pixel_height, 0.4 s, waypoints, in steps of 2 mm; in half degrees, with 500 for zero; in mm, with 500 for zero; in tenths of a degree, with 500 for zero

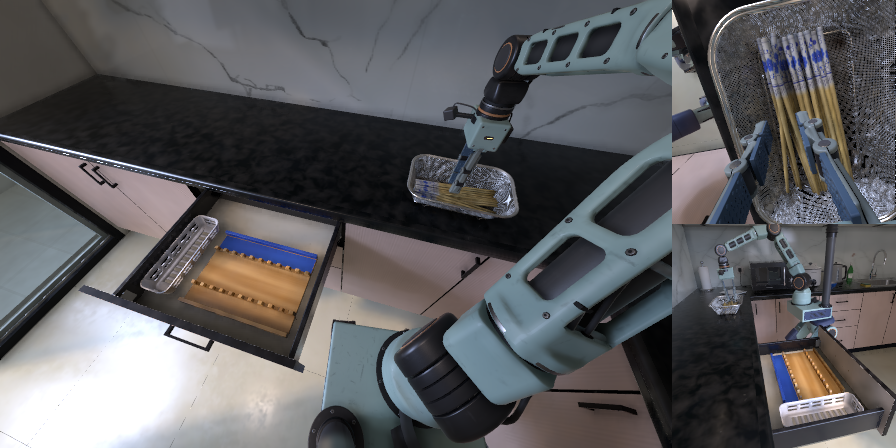R 332 433 457, -1 100 -8, 25 8 97, 31. Base. Camera 1349, 0 81 58, 100 0 0

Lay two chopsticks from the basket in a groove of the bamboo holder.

R448186447507500499493 B500500500
